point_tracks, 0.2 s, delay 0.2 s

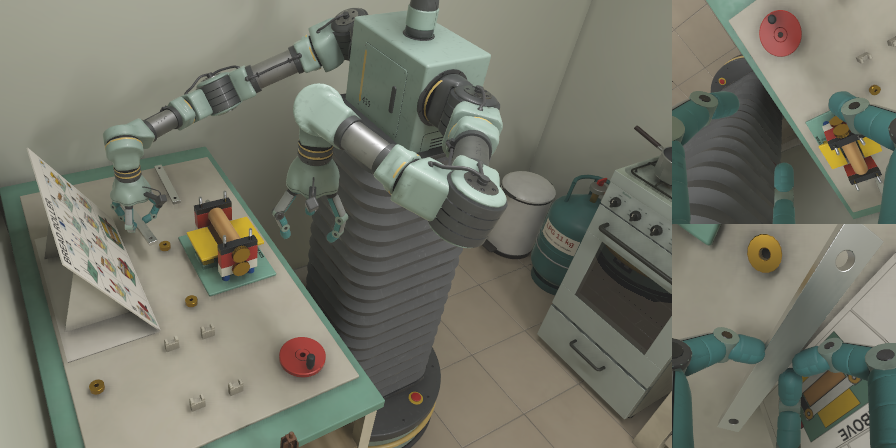R -501 3 1439, -10 77 63, -81 31 -50, 18, tips 0 -24 133, 10 10 129, -8 10 129. L -49 2 1059, -9 77 63, -86 25 -44, 78, tips 0 47 146, 40 -24 147, -41 -23 147. Base. Camera 1847, 9 -77 -63
0: (129.1, 185.3, 1.364)
1: (142.5, 221.8, 1.449)
2: (127.8, 226.4, 1.430)
3: (0.000, -0.024, 0.133)
4: (0.010, 0.010, 0.129)
5: (-0.008, 0.010, 0.129)
10: (312.8, 170.0, 0.984)
11: (284.4, 230.8, 1.038)
12: (331.3, 217.3, 1.081)
13: (0.000, 0.047, 0.146)
14: (0.040, -0.024, 0.147)
15: (-0.041, -0.023, 0.147)
base: (0.000, 0.000, 0.000)

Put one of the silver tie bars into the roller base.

0: (136.3, 171.1, 1.332)
1: (145.4, 209.0, 1.417)
2: (139.5, 214.1, 1.400)
3: (0.000, -0.013, 0.127)
4: (0.009, 0.003, 0.126)
5: (-0.007, 0.001, 0.126)
10: (312.8, 169.9, 0.984)
11: (284.3, 230.7, 1.038)
12: (331.4, 217.1, 1.081)
14: (0.041, -0.024, 0.147)
15: (-0.041, -0.024, 0.147)
